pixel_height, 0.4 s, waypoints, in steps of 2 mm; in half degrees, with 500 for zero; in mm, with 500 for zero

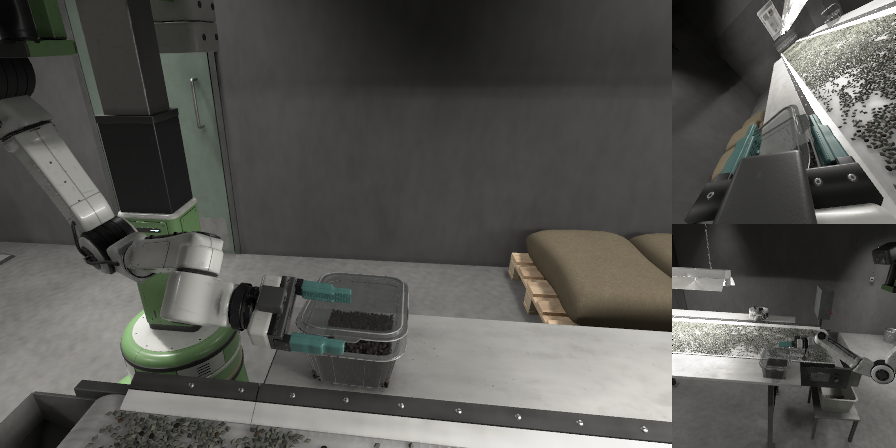R -2 372 477, 99 10 -12, -15 44 -89, 70. Camera 1406, -1 42 91, 100 2 0

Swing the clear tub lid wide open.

R338262559533503491500
